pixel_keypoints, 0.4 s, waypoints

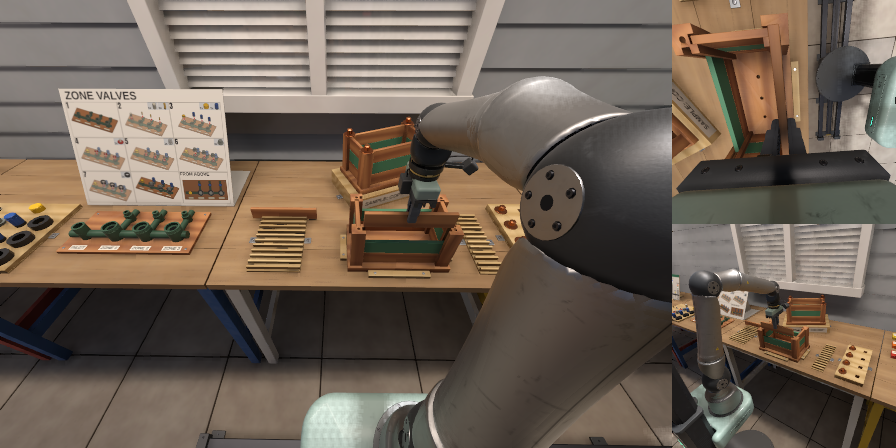R 185 -21 614, 0 71 71, -1 71 -71, 10. Base. Camera 1446, 0 -71 -71

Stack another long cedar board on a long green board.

R585427506573484500574492511
